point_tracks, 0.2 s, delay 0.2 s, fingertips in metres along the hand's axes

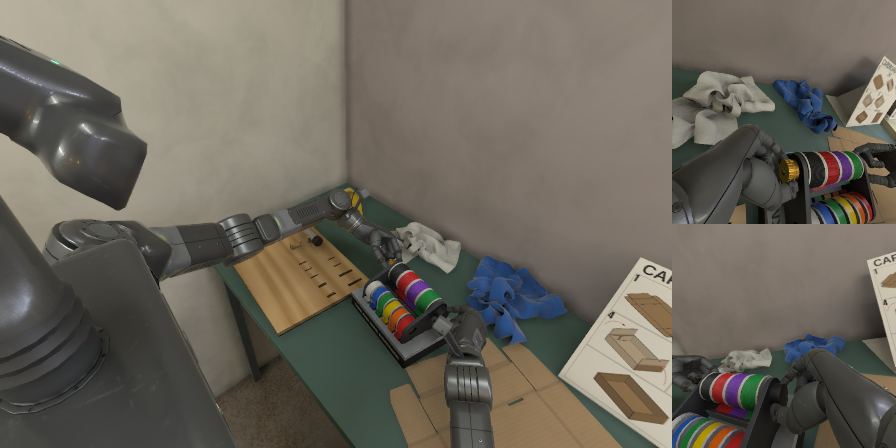R 243 206 785, -29 -1 96, 85 -47 25, 14, tips 15 26 124, 15 67 125, 7 43 67, -10 40 60, -21 39 55. L 149 108 924, 29 87 -39, -83 2 -56, 15, tips 15 -25 124, 16 -66 125, 6 -43 69, -10 -40 62, -21 -40 56. Base. Camera 741, -3 -80 -60
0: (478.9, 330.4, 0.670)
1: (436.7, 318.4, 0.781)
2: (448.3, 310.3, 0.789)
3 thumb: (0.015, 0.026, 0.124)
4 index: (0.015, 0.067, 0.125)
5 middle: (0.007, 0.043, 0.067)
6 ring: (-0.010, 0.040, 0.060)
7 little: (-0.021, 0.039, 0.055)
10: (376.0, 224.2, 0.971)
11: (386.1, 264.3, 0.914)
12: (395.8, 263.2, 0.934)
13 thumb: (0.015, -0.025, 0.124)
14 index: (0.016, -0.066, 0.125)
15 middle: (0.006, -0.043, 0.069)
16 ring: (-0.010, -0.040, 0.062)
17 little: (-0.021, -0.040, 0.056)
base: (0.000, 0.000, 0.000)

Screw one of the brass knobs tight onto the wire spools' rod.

0: (489.2, 323.6, 0.681)
1: (440.0, 315.0, 0.781)
2: (446.3, 312.5, 0.791)
3 thumb: (0.017, 0.049, 0.117)
4 index: (0.019, 0.044, 0.117)
5 middle: (0.007, 0.043, 0.064)
6 ring: (-0.010, 0.041, 0.057)
7 little: (-0.021, 0.040, 0.053)
10: (366.5, 226.6, 0.957)
11: (387.3, 265.4, 0.919)
12: (393.5, 261.9, 0.925)
13 thumb: (0.017, -0.048, 0.117)
14 index: (0.019, -0.044, 0.117)
15 middle: (0.006, -0.043, 0.064)
16 ring: (-0.010, -0.040, 0.058)
17 little: (-0.021, -0.041, 0.053)
